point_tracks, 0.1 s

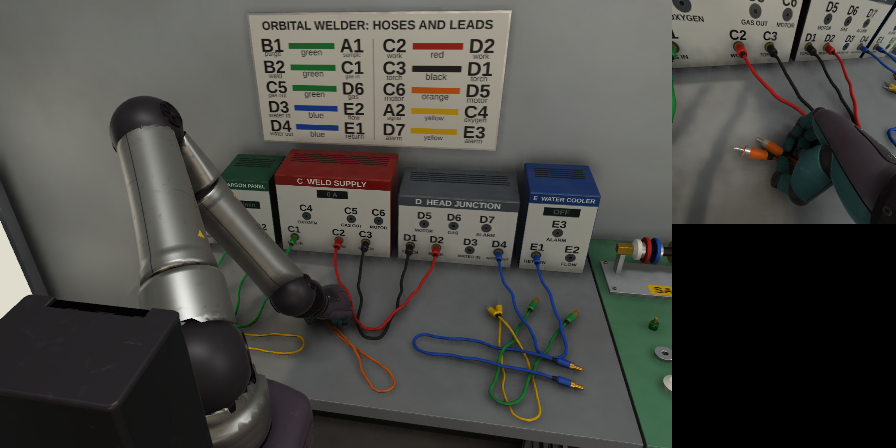R -30 195 1144, -19 61 77, 81 -34 48, 1, tips 18 35 105, 18 59 108, 6 43 75, -10 40 66, -21 39 59. Base. Camera 761, -5 -85 -53
0: (331.4, 285.9, 1.052)
1: (316.5, 318.0, 1.139)
2: (324.7, 313.8, 1.149)
3: (0.018, 0.035, 0.105)
4: (0.018, 0.059, 0.108)
5: (0.006, 0.043, 0.075)
6: (-0.010, 0.040, 0.066)
7: (-0.021, 0.039, 0.059)
base: (0.000, 0.000, 0.000)

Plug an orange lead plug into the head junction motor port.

0: (331.9, 286.6, 1.054)
1: (316.6, 318.9, 1.141)
2: (325.5, 314.2, 1.152)
3: (0.017, 0.031, 0.106)
4: (0.018, 0.054, 0.108)
6: (-0.010, 0.040, 0.067)
7: (-0.021, 0.039, 0.060)
